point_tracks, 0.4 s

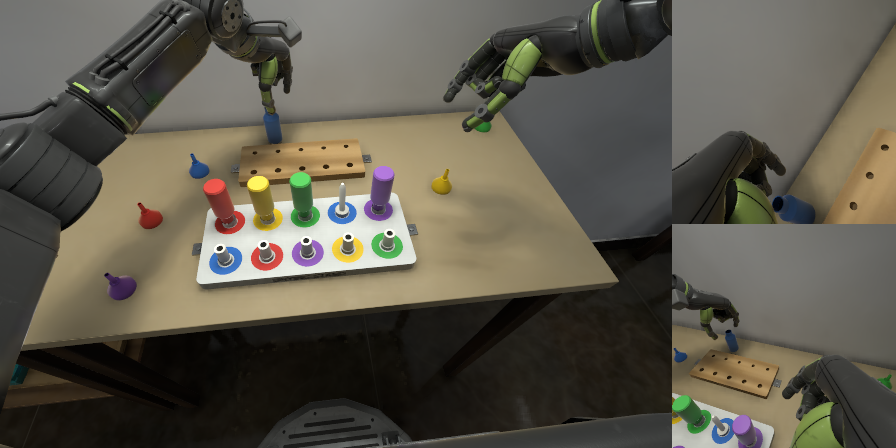R 165 -154 424, -57 59 56, -11 -74 66, 37, tips 15 11 125, 15 83 126, 6 44 74, -10 40 66, -21 39 59. L -111 -248 631, 1 57 82, -34 77 -54, 36, tips 16 -12 124, 15 -82 126, 6 -43 74, -10 -41 66, -21 -39 59. Base. Camera 485, 0 -60 -80
0: (547.1, 18.0, 0.356)
1: (469.2, 116.4, 0.405)
2: (453.1, 94.9, 0.443)
3: (0.015, 0.011, 0.125)
4: (0.015, 0.083, 0.126)
5: (0.006, 0.044, 0.074)
6: (-0.010, 0.040, 0.066)
7: (-0.021, 0.039, 0.059)
10: (267.0, 30.8, 0.533)
11: (271.9, 104.2, 0.616)
12: (284.2, 88.1, 0.646)
13: (0.016, -0.012, 0.124)
14: (0.015, -0.082, 0.126)
15: (0.006, -0.043, 0.074)
16: (-0.010, -0.041, 0.066)
17: (-0.021, -0.039, 0.059)
base: (0.000, 0.000, 0.000)

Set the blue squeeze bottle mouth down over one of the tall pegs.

0: (547.3, 18.2, 0.356)
1: (469.4, 116.5, 0.405)
2: (453.3, 95.1, 0.443)
5: (0.006, 0.043, 0.074)
10: (252.8, 36.6, 0.568)
11: (260.3, 104.8, 0.653)
12: (271.1, 88.7, 0.683)
13: (0.015, -0.012, 0.124)
16: (-0.010, -0.040, 0.066)
17: (-0.021, -0.039, 0.060)
